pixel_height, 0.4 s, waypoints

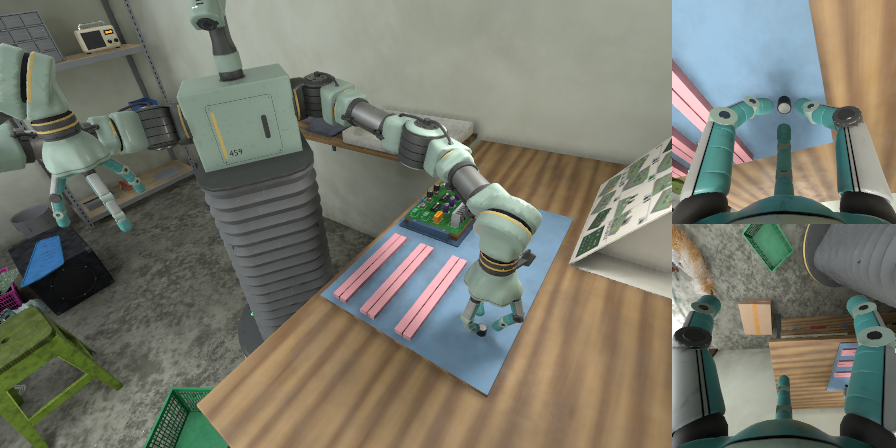R -469 307 530, 0 100 0, 96 0 28, 142, tips 0 -82 147, 71 41 147, -71 41 147. L 225 574 417, 0 100 0, 86 0 -51, 30, tips 0 23 147, 20 -11 147, -20 -11 146. Base. Camera 624, -7 59 80, 99 12 0

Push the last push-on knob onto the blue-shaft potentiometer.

R109208318500500500500 L481327026500500500501i500501500m501500500 B500500500
